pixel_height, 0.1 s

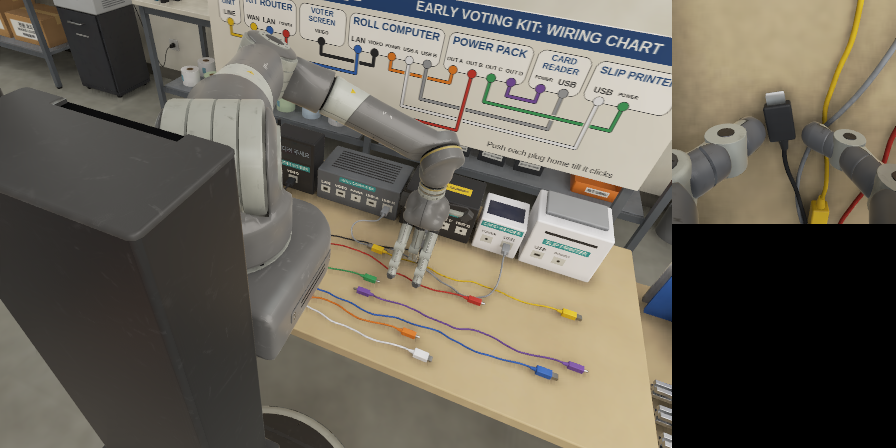R 255 752 775, 2 100 0, -42 1 -91, 27, tips 0 -26 175, 30 125 157, 0 24 177, -30 124 157. Base. Camera 775, 4 66 75, 100 -6 0

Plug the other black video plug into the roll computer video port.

R417248020501500500493t500504500i500500500m500497501r500500500 B500500500
